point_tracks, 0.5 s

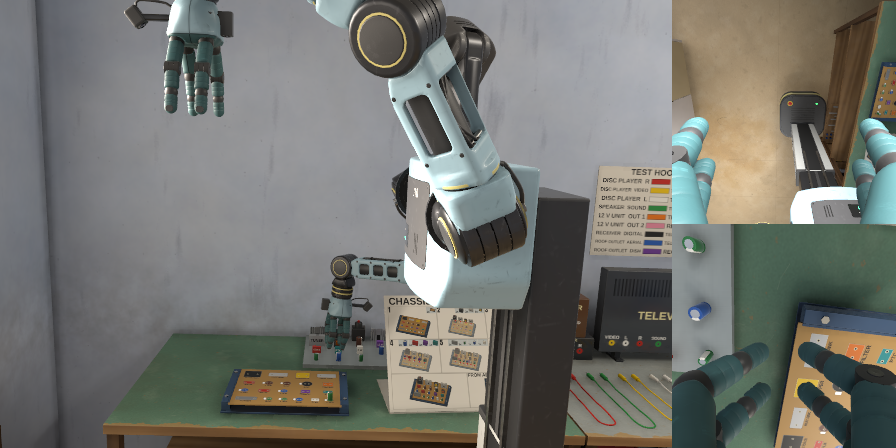R -3 334 1571, -14 98 13, 15 15 -98, 21, tips 19 -19 131, 19 19 131, -19 19 131, -19 -19 131. L -190 -162 756, -3 99 17, -4 -17 99, 112, tips 19 66 131, 19 -66 131, -19 -66 131, -19 66 131. Base. Camera 702, 3 -99 -17
0: (339.8, 300.2, 1.555)
1: (332.9, 338.4, 1.591)
2: (335.2, 343.6, 1.551)
3: (0.019, -0.019, 0.131)
4: (0.019, 0.019, 0.131)
5: (-0.019, 0.019, 0.131)
6: (-0.019, -0.019, 0.131)
10: (194.9, 12.1, 0.736)
11: (205.3, 106.3, 0.821)
12: (184.7, 102.0, 0.691)
13: (0.019, 0.066, 0.131)
14: (0.019, -0.066, 0.131)
15: (-0.019, -0.066, 0.131)
16: (-0.019, 0.066, 0.131)
base: (0.000, 0.000, 0.000)

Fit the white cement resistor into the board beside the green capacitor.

0: (360.3, 290.5, 1.679)
1: (352.2, 325.5, 1.718)
2: (353.4, 330.2, 1.677)
3: (0.019, -0.018, 0.131)
4: (0.019, 0.018, 0.131)
6: (-0.019, -0.018, 0.131)
10: (195.0, 12.1, 0.736)
11: (205.4, 106.3, 0.821)
12: (184.8, 102.0, 0.691)
base: (0.000, 0.000, 0.001)
